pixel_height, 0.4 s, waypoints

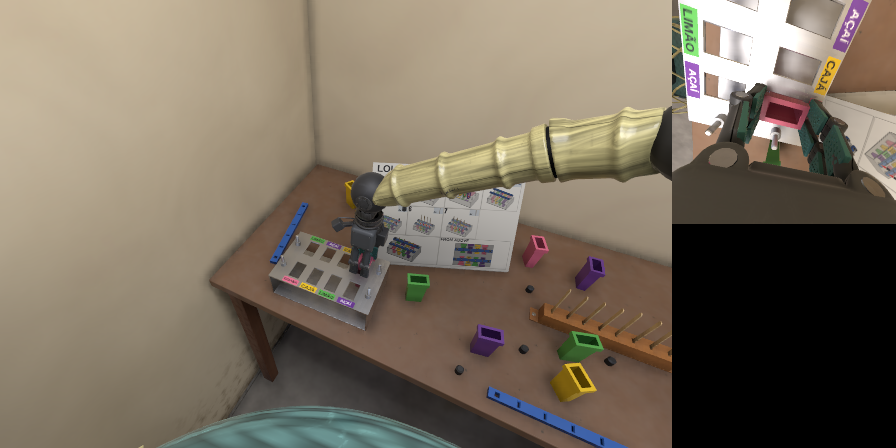R 73 667 532, -1 100 0, 42 0 91, 54. Base. Camera 780, 0 71 71, 100 0 0

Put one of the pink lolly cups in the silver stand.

R363262102501499500490 B500500500
